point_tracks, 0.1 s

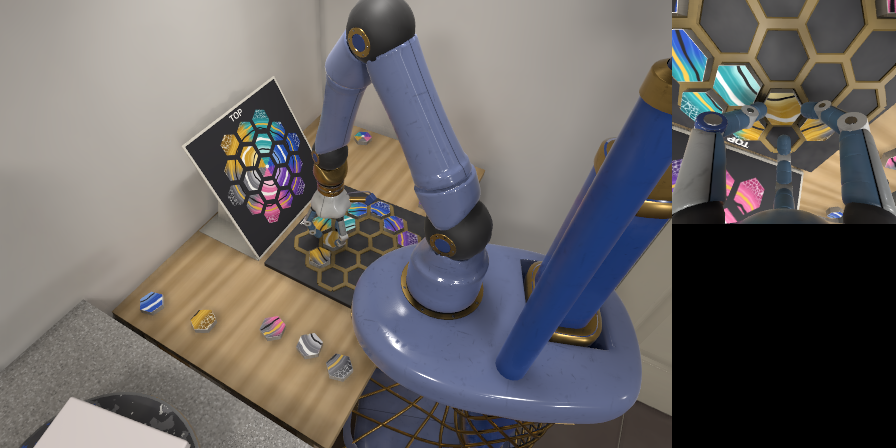R -11 21 1114, 1 67 74, -51 64 -58, 45, tips 0 -31 147, 26 15 147, -26 15 147. Base. Camera 892, -1 -67 -74
0: (330.0, 196.7, 1.026)
1: (337.4, 223.3, 1.133)
2: (323.8, 240.5, 1.095)
3: (0.000, -0.031, 0.147)
4: (0.026, 0.015, 0.147)
5: (-0.026, 0.015, 0.147)
base: (0.000, 0.000, 0.000)

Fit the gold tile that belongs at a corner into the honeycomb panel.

0: (321.3, 196.9, 1.008)
1: (329.5, 223.8, 1.115)
2: (316.2, 241.8, 1.077)
4: (0.027, 0.016, 0.147)
5: (-0.027, 0.016, 0.147)
